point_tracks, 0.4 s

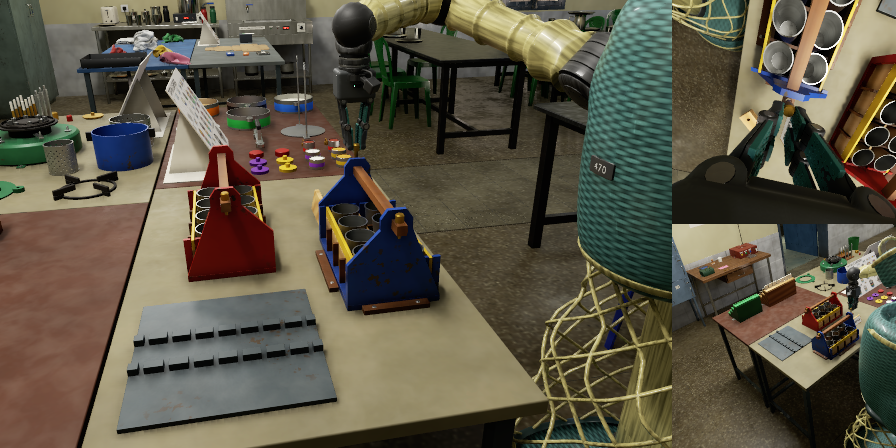R 39 -183 1192, 2 91 41, -98 9 -17, 13. Base. Camera 1337, -1 -91 -41
0: (353.2, 81.3, 1.142)
1: (360.8, 137.5, 1.195)
2: (345.7, 138.6, 1.189)
base: (0.000, 0.000, 0.000)

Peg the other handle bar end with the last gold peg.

0: (352.9, 84.4, 1.145)
1: (357.5, 140.6, 1.196)
2: (348.5, 141.2, 1.193)
